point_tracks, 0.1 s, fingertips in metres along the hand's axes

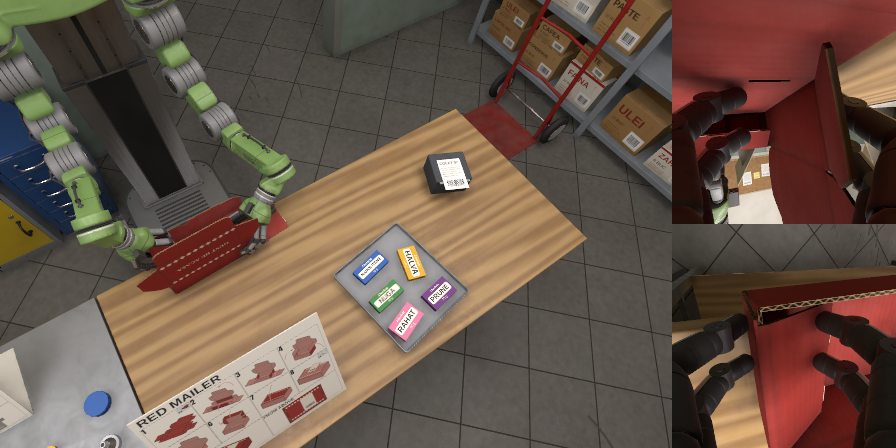R -499 82 1186, 21 30 93, 80 -60 1, 48, tips 18 -33 146, 18 31 146, -18 31 145, -18 -33 145. L -289 59 1228, -50 85 15, 77 52 -36, 56, tips 18 36 147, 18 -36 147, -18 -35 146, -18 36 147. Base. Camera 2009, 4 -47 -88
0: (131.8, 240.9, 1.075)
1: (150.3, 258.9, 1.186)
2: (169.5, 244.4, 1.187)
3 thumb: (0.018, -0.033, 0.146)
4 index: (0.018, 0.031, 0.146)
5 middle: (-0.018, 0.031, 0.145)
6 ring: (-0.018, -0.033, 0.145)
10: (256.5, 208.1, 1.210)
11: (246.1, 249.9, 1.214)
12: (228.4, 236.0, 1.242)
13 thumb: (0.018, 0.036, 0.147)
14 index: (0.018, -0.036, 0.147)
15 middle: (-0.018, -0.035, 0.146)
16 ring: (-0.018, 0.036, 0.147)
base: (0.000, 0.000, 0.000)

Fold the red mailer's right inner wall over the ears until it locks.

0: (135.2, 241.2, 1.081)
1: (152.0, 259.4, 1.190)
2: (168.7, 247.7, 1.194)
3 thumb: (0.018, -0.029, 0.145)
4 index: (0.018, 0.024, 0.145)
5 middle: (-0.018, 0.027, 0.145)
6 ring: (-0.018, -0.029, 0.145)
10: (256.4, 210.9, 1.225)
11: (247.0, 252.6, 1.229)
12: (228.9, 238.4, 1.259)
14 index: (0.018, -0.040, 0.148)
15 middle: (-0.018, -0.036, 0.146)
16 ring: (-0.018, 0.035, 0.146)
